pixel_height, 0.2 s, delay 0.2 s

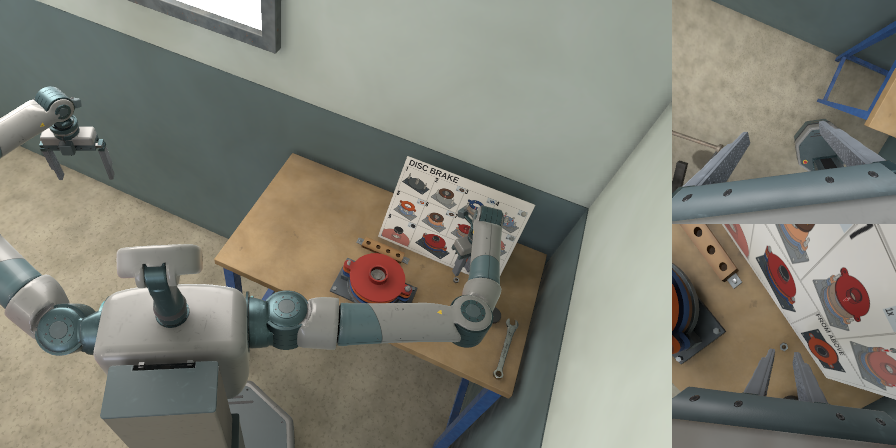R 519 1368 867, 0 100 -1, 93 1 38, 34. L -628 1172 1010, 0 100 0, 100 0 9, 128. Base. Camera 1442, 7 80 60, 100 -8 0

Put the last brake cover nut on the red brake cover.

R459272049500500500500 B500500500
